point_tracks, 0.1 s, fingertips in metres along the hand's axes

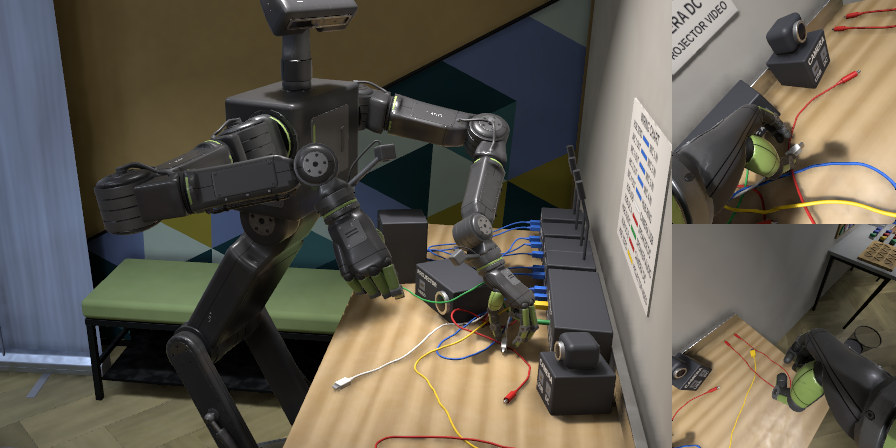R 94 97 1190, 47 69 55, 17 54 -82, 8, tips 18 31 106, 18 64 108, 6 44 74, -10 40 66, -21 39 60. L 348 227 1571, -4 97 26, -82 -18 55, 25, tips 15 -28 124, 23 -68 125, 6 -68 125, -9 -40 61, -21 -40 55. Base. Camera 794, 0 -94 -35
0: (360.8, 233.3, 1.123)
1: (394.2, 281.0, 1.201)
2: (398.5, 292.1, 1.178)
3 thumb: (0.018, 0.031, 0.106)
4 index: (0.018, 0.064, 0.108)
5 middle: (0.006, 0.044, 0.074)
6 ring: (-0.010, 0.040, 0.066)
7 little: (-0.021, 0.039, 0.060)
10: (513.2, 279.2, 1.540)
11: (496.7, 332.5, 1.583)
12: (517.7, 338.4, 1.558)
13 thumb: (0.015, -0.028, 0.124)
14 index: (0.023, -0.068, 0.125)
15 middle: (0.006, -0.068, 0.125)
16 ring: (-0.009, -0.040, 0.061)
17 little: (-0.021, -0.040, 0.055)
base: (0.000, 0.000, 0.000)

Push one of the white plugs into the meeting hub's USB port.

0: (360.7, 233.2, 1.124)
1: (394.0, 281.0, 1.201)
2: (398.3, 292.0, 1.179)
4 index: (0.018, 0.063, 0.108)
7 little: (-0.021, 0.039, 0.059)
10: (513.1, 279.0, 1.539)
11: (495.7, 332.1, 1.584)
12: (518.6, 338.4, 1.557)
13 thumb: (0.015, -0.025, 0.124)
14 index: (0.024, -0.069, 0.126)
15 middle: (0.006, -0.069, 0.125)
16 ring: (-0.010, -0.039, 0.063)
17 little: (-0.020, -0.038, 0.058)
